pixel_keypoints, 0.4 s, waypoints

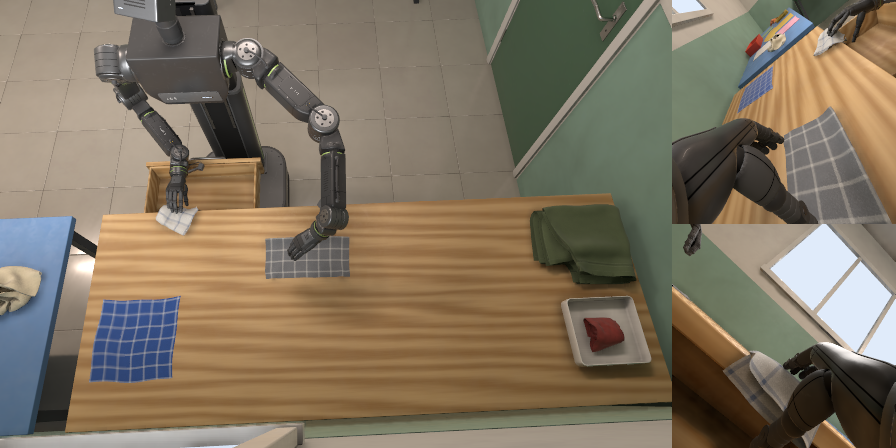R -565 -63 1588, 6 96 29, 5 29 -96, 81, tips 13 -10 103, 17 86 105, 3 88 105, -11 89 102, -23 86 87. L -102 72 1408, 0 38 92, 92 -35 15, 81, tips 12 10 103, 18 -89 104, 3 -90 105, -11 -91 102, -23 -85 87. Base. Camera 2217, 0 -38 -92

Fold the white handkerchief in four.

R342436500351479498343489498t500499500i500503499m500502500r500501500l499502499 L466512500t500500500i500499500m500500500r500500500l500498498 B500500500
